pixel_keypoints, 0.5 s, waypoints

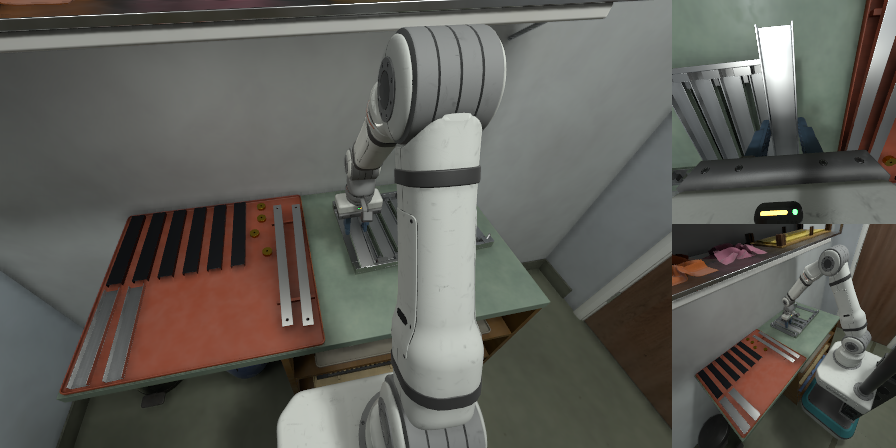R 54 11 823, -2 65 76, -97 16 -16, 37. Base. Camera 1519, 0 -69 -73

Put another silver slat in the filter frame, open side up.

R589428583582473572576474579 B500500500
